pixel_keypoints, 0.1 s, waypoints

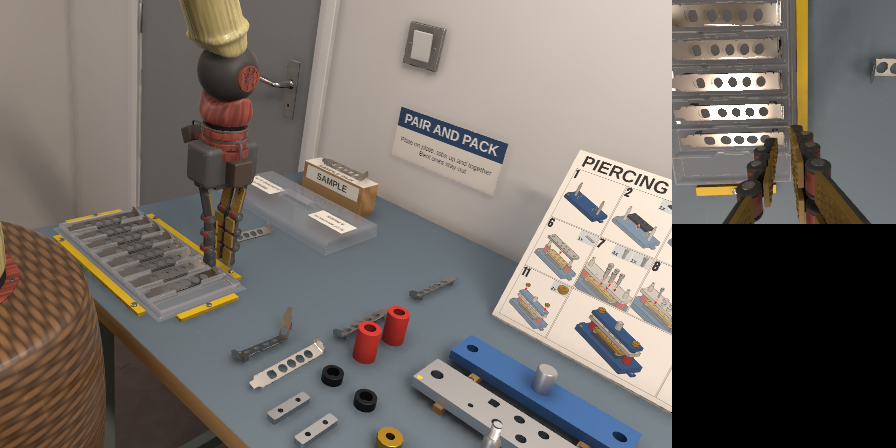R -184 42 887, -15 89 44, 66 -24 71, 13. Base. Camera 485, 16 -89 -42

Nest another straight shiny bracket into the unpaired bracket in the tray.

R387415491372527492390519492 B501499500
